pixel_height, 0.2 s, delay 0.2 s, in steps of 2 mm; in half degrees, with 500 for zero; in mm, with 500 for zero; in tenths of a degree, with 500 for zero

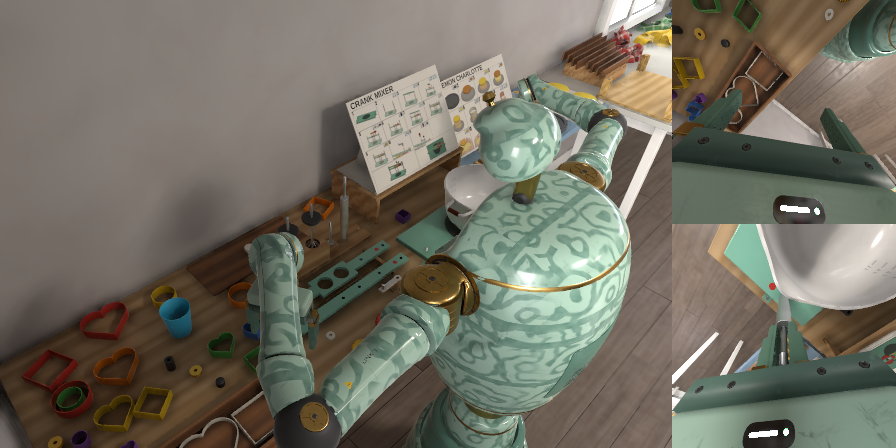R 581 915 1454, 0 100 0, -99 0 -16, 13. L -101 825 641, 0 100 -1, 95 0 -31, 110. Base. Camera 1943, 0 65 76, 100 0 0

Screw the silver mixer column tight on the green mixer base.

R514149512500500501527 L283333559
